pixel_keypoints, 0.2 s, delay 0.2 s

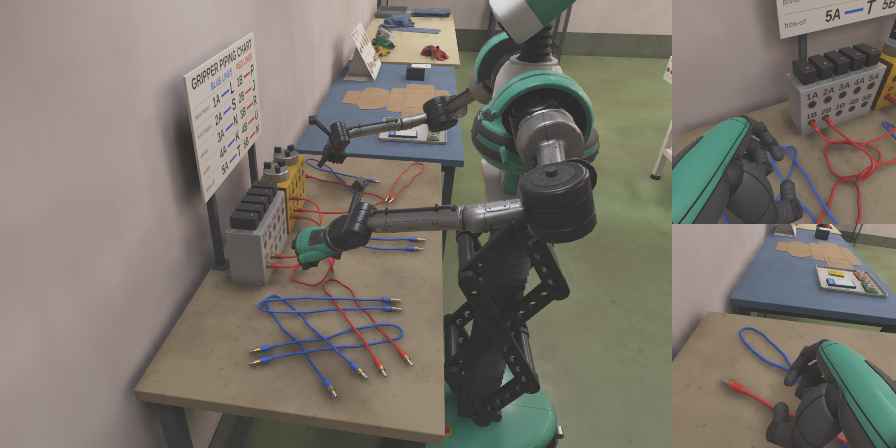R -45 -208 1746, -45 64 62, 40 -48 78, 10, tips 17 28 106, 18 65 107, 6 43 74, -10 40 65, -21 39 59. L -36 70 1101, 10 48 87, 98 11 -17, 13, tips 18 -27 106, 17 -67 108, 6 -43 74, -10 -40 66, -22 -39 59. Base. Camera 818, 0 -85 -53

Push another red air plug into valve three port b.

R501388510482428509488421513t500499501i499502500m500500500r500500500l500500501 L475507500492547499474544500t500500500i500500500m500500500r500500500l500500500 B500500500
